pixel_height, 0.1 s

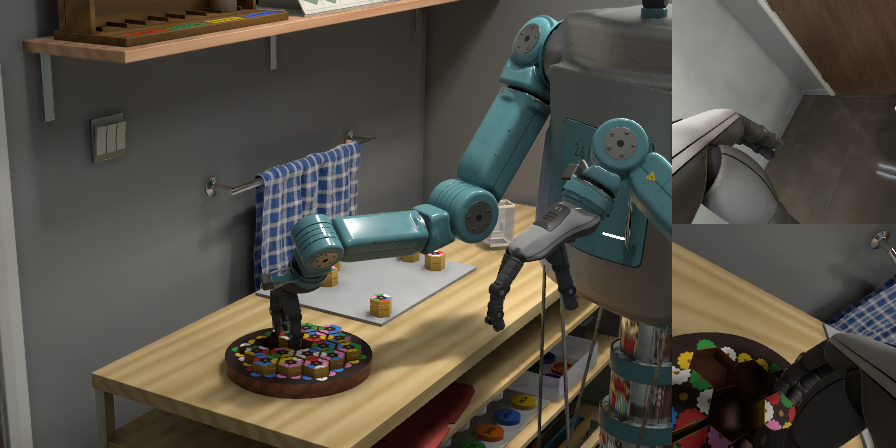R -77 728 1733, 2 100 2, -38 -1 93, 36, tips 15 21 124, 21 72 125, 4 72 125. L 247 508 1298, 0 100 0, 89 0 46, 96, tips 15 12 123, 21 -106 124, 4 -106 125. Base. Camera 767, 0 29 96, 100 0 0

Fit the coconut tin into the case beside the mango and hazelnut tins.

R288329049500500500505t500497500i500503500m500504500 L532308258 B500500500
